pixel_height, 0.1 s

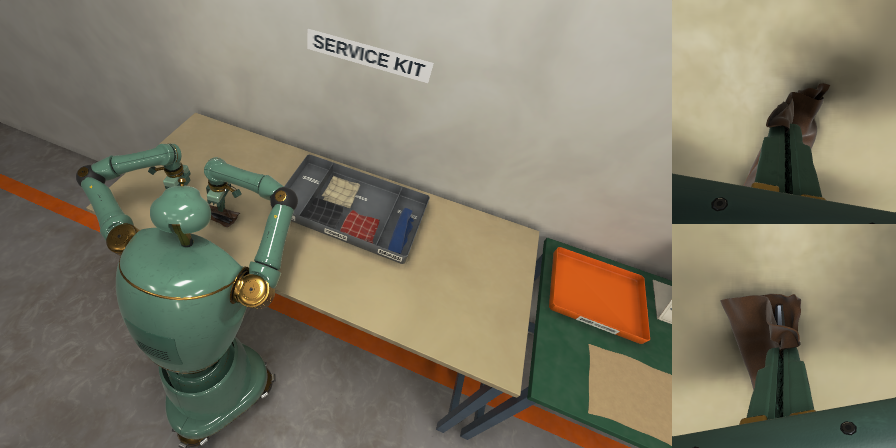R -380 1193 1005, -7 100 -1, -23 -3 -97, 2. L -542 1198 1064, 5 100 -7, 24 5 97, 2. Base. Camera 1287, 5 78 62, 100 -7 0

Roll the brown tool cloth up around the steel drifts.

R223201105500500501498 L185189100500499501498 B500500500
